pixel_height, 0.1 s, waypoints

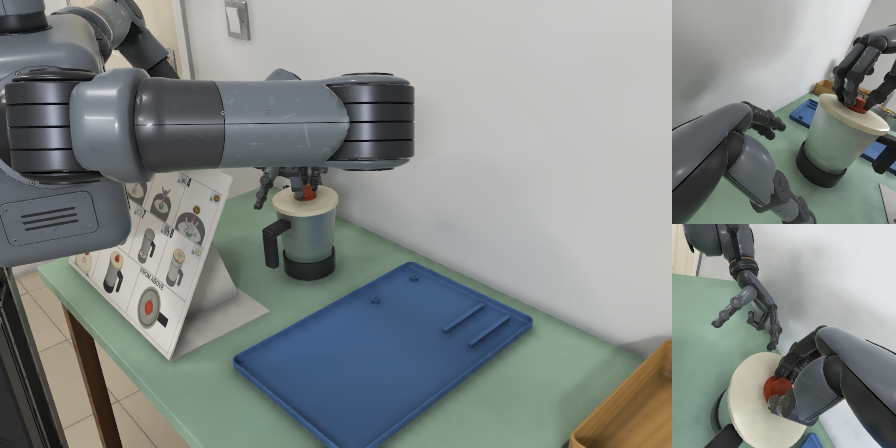R -76 449 1029, 1 100 0, 30 0 95, 23, tips 17 28 123, 25 65 124, 6 69 125, -14 43 57. L -120 535 1156, 2 55 -84, -100 8 4, 96, tips 17 13 122, 29 -106 123, 6 -107 125, -13 -40 66. Base. Camera 618, -2 45 89, 100 4 0

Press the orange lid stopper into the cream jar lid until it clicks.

R303190163500500500486t501512497i500495498m500492497r500500500 L287200083501500499500t500501500i500500500m500500500r500500500 B500500501
